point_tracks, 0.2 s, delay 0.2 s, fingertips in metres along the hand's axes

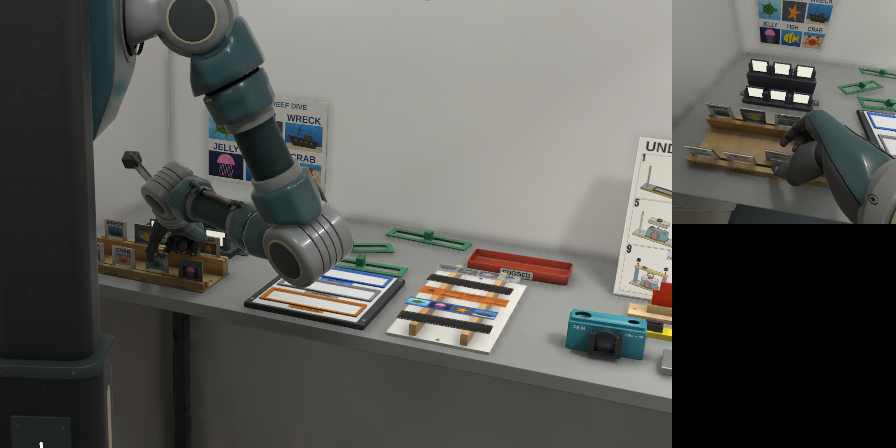R -317 52 1731, -49 72 50, 52 -22 83, 13, tips 15 27 124, 15 67 125, 6 43 74, -10 40 66, -21 39 60. Base. Camera 651, 4 -95 -31
0: (186.0, 203.3, 1.672)
1: (152.2, 254.3, 1.717)
2: (164.7, 249.7, 1.745)
3 thumb: (0.015, 0.027, 0.124)
4 index: (0.015, 0.067, 0.125)
5 middle: (0.006, 0.043, 0.074)
6 ring: (-0.010, 0.040, 0.066)
7 little: (-0.021, 0.039, 0.060)
base: (0.000, 0.000, 0.000)

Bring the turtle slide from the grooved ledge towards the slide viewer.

0: (185.4, 203.3, 1.669)
1: (154.2, 253.6, 1.720)
2: (162.4, 250.6, 1.738)
3 thumb: (0.015, 0.035, 0.124)
4 index: (0.015, 0.058, 0.125)
6 ring: (-0.010, 0.041, 0.066)
